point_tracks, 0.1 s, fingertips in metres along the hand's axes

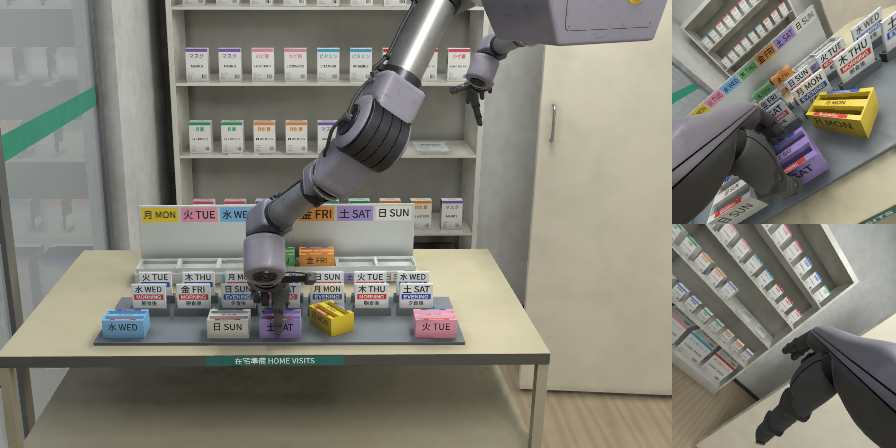R 402 -327 2375, 20 72 66, -7 -66 75, 96, tips 15 -12 123, 26 105 124, 5 106 125, -16 106 122, -40 102 103. L -111 184 1622, 0 88 47, 1 47 -88, 52, tips 15 -12 125, 23 -79 126, 5 -79 126, -11 -40 65, -27 -38 59. Base. Camera 700, 0 -95 -30
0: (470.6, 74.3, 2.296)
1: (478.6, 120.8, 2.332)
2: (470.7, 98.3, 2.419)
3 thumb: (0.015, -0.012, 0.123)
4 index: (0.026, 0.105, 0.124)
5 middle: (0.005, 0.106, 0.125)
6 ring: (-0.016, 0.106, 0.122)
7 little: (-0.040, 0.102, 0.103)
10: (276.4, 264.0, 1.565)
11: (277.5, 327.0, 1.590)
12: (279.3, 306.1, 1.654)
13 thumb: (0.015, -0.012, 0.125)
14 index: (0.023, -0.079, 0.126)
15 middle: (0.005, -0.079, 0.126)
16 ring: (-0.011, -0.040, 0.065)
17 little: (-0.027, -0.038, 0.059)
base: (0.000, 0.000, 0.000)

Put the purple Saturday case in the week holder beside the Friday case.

0: (470.7, 74.3, 2.296)
1: (478.7, 120.8, 2.332)
2: (470.8, 98.3, 2.419)
10: (276.4, 264.4, 1.566)
11: (277.7, 325.1, 1.597)
12: (279.1, 308.8, 1.647)
13 thumb: (0.016, -0.024, 0.123)
14 index: (0.023, -0.073, 0.125)
15 middle: (0.005, -0.073, 0.124)
16 ring: (-0.011, -0.040, 0.063)
17 little: (-0.027, -0.038, 0.056)
